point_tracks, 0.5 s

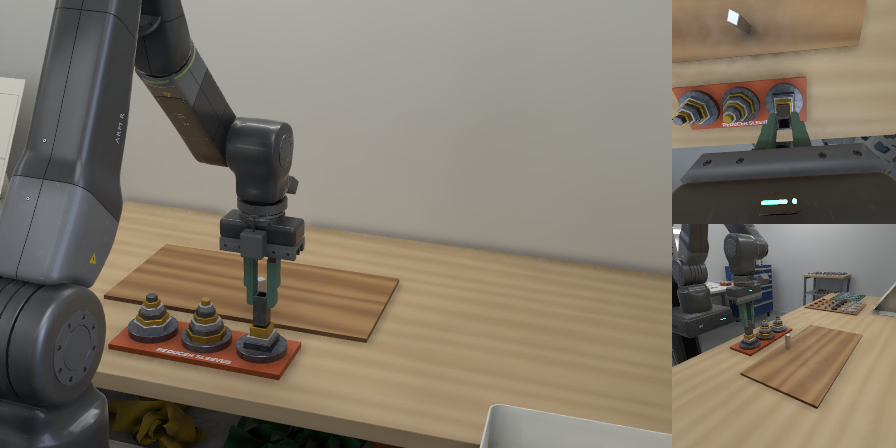R -106 104 1289, -3 93 37, 96 13 -24, 19. Base. Camera 1476, 3 -93 -37
0: (261.4, 217.7, 1.245)
1: (248.3, 293.2, 1.294)
2: (274.0, 297.3, 1.285)
base: (0.000, 0.000, 0.000)

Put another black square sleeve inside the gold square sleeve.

0: (260.5, 231.9, 1.252)
1: (250.8, 307.0, 1.300)
2: (270.0, 310.1, 1.292)
